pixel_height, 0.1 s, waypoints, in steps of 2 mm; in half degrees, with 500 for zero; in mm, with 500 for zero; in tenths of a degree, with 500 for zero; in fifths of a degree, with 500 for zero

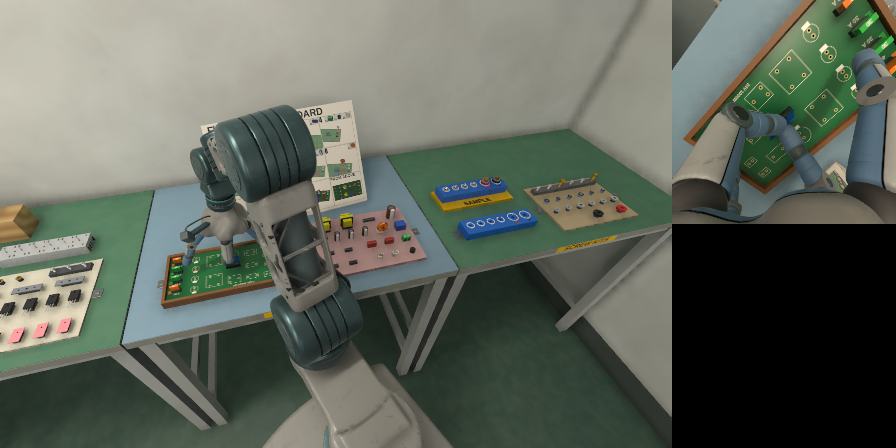R -261 620 500, -10 99 -9, -25 7 97, 0, tips 0 -9 153, 98 0 155, 0 4 151, -97 0 156. Base. Head -37 45. Camera 1436, 0 71 70, 100 0 0

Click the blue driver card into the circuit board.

R231257403t500525481i499500501m500466467r500500500 B500500500 E501500
